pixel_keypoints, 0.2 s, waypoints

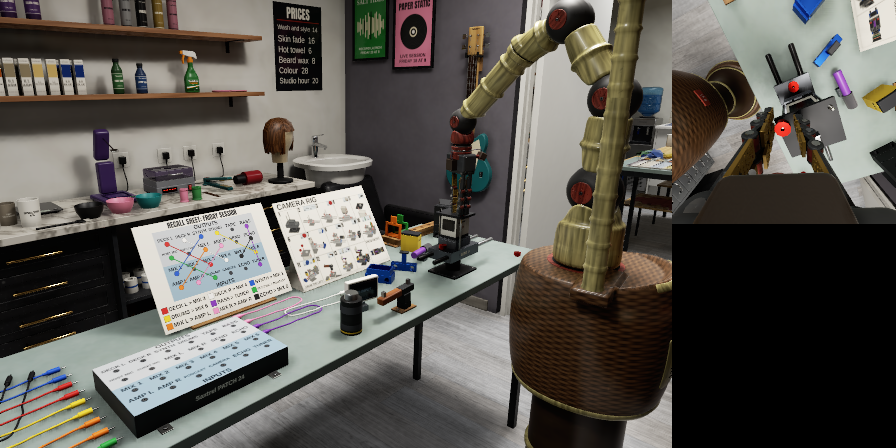R 401 -53 1617, 1 96 26, -41 -23 88, 30. Base. Camera 629, -1 -96 -27

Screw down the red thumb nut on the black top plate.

R624421496626477499618473494 B500500500
